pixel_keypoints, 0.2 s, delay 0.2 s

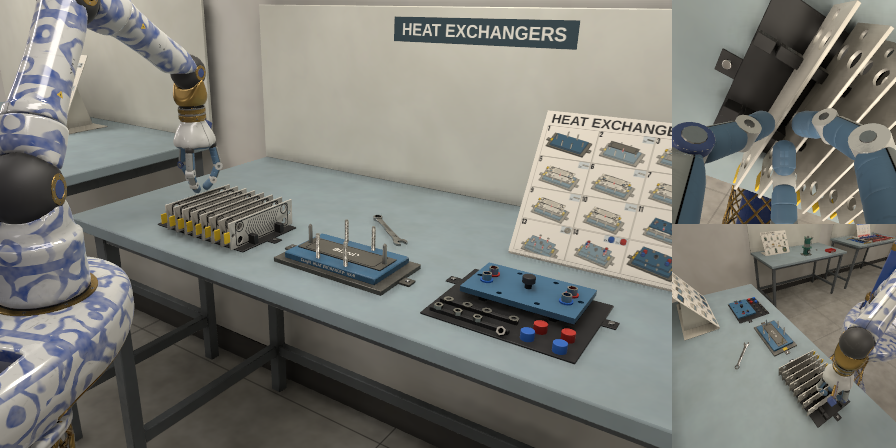R -312 -90 1408, 1 93 36, 80 21 -56, 15, tips 0 -16 146, 14 8 146, -13 8 146. Base. Camera 496, -1 -94 -35

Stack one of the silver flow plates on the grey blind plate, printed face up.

R359370502357444503369449501t500500500i501501500m499501500
